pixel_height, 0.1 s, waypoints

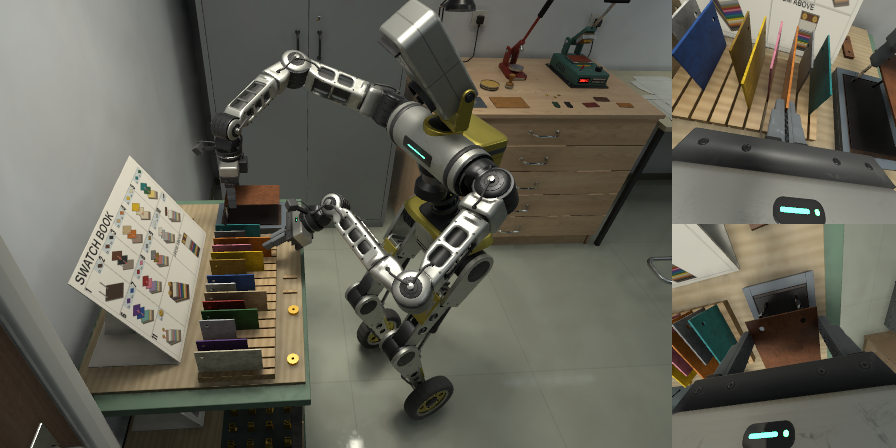R -248 799 1050, 0 100 0, -9 0 100, 89. L -136 836 886, -82 57 -7, -9 0 100, 2. Base. Camera 915, 3 65 76, 100 -5 0

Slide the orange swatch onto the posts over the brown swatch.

R230195106500502501486 L268236103500500500498 B500500500
